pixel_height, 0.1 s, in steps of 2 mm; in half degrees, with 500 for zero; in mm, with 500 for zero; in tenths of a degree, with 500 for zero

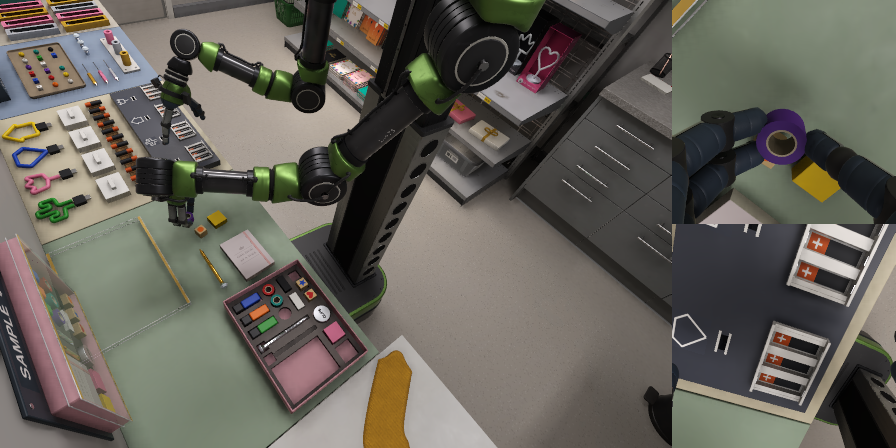R -343 772 870, 0 100 0, 45 0 89, 126, tips 0 -75 146, 12 74 147, -12 74 147. L -269 814 574, 0 100 0, 11 0 99, 21, tips 0 20 145, 12 -19 146, -12 -18 147. Base. Camera 1730, 13 80 58, 99 -16 0

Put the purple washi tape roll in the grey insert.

R182126479500500500500t500500500i500500500m500500500 L206231460500462500485t500492498i500506498m500508498 B500500500
